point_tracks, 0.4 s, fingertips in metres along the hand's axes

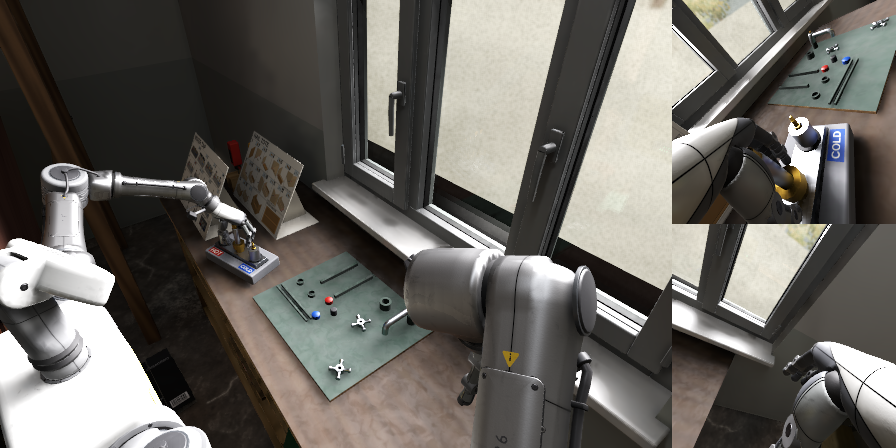R 217 197 513, 5 82 58, 96 -20 20, 104, tips 9 -10 133, 25 112 135, 7 113 135, -11 113 131. L -338 62 1380, 4 82 57, -100 6 -1, 49, tips 13 -18 134, 26 -83 135, 7 -83 135, -11 -44 71. Base. Camera 1690, -5 -82 -57
0: (525.9, 312.1, 0.443)
1: (461.4, 389.9, 0.501)
2: (546.1, 363.6, 0.525)
3 thumb: (0.009, -0.010, 0.133)
4 index: (0.025, 0.112, 0.135)
5 middle: (0.007, 0.113, 0.135)
6 ring: (-0.011, 0.113, 0.131)
10: (230.4, 211.7, 1.312)
11: (226.9, 241.5, 1.379)
12: (246.9, 240.3, 1.380)
13 thumb: (0.013, -0.018, 0.134)
14 index: (0.026, -0.083, 0.135)
15 middle: (0.007, -0.083, 0.135)
16 ring: (-0.011, -0.044, 0.071)
base: (0.000, 0.000, 0.000)

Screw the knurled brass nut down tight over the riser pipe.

0: (526.5, 312.3, 0.444)
1: (461.8, 390.0, 0.501)
2: (546.5, 363.7, 0.525)
10: (230.4, 211.8, 1.310)
11: (227.1, 242.7, 1.373)
12: (247.4, 239.1, 1.384)
13 thumb: (0.013, -0.019, 0.134)
